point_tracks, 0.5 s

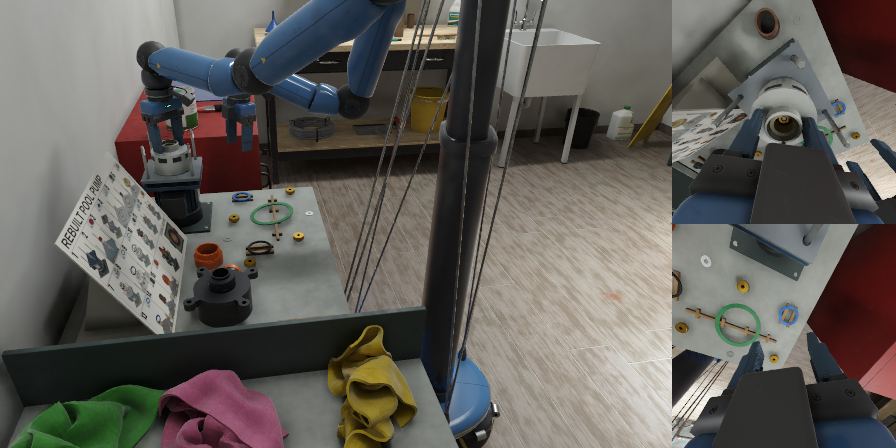R -278 -233 1447, -9 86 50, -69 -41 59, 63. L -442 -210 1333, 0 86 51, 57 -41 71, 59. Base. Camera 724, 1 -86 -50
0: (237.8, 100.4, 1.388)
1: (246.7, 146.3, 1.423)
2: (229.9, 137.1, 1.472)
10: (159.6, 98.5, 1.272)
11: (179.3, 138.9, 1.361)
12: (155.2, 147.9, 1.305)
base: (0.000, 0.000, 0.000)

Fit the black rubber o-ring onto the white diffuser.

0: (237.8, 100.4, 1.388)
1: (246.7, 146.2, 1.423)
2: (229.9, 137.1, 1.472)
10: (162.1, 90.4, 1.252)
11: (181.8, 132.0, 1.341)
12: (157.5, 140.8, 1.285)
